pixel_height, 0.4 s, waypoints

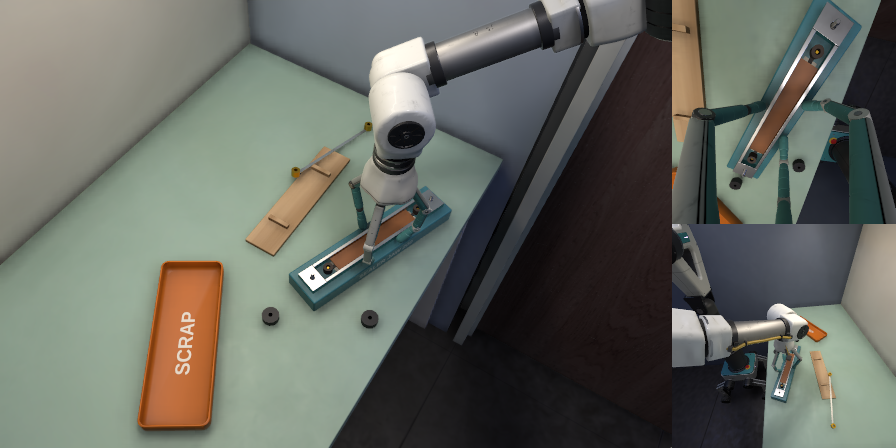R 113 839 560, 0 100 0, 63 0 -78, 63, tips 0 -38 199, 33 19 199, -33 19 200. Base. Camera 881, 4 82 58, 100 -5 0

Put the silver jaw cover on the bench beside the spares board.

R377239043500500500478t500510502i489495502m510495501
